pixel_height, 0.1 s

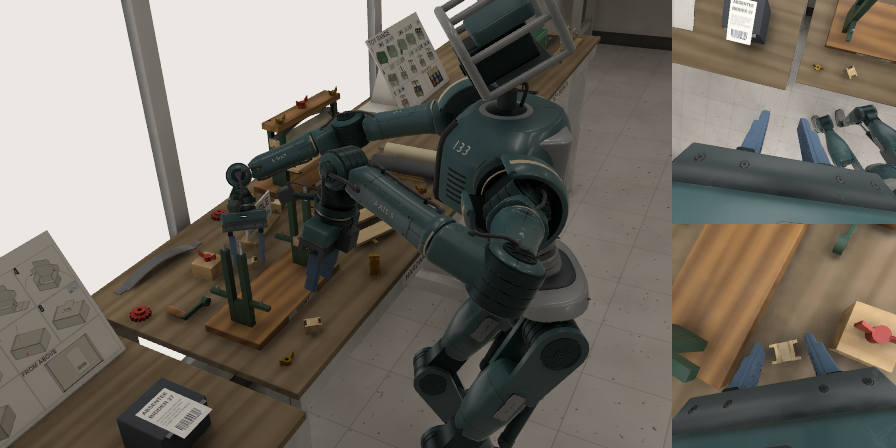R -268 958 1454, 7 87 -50, -99 0 -15, 56. L -65 680 967, -25 97 0, 49 12 86, 40. Base. Camera 986, -3 51 86, 100 5 0

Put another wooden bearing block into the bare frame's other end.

R248261020500500500500 L318276306 B500500500
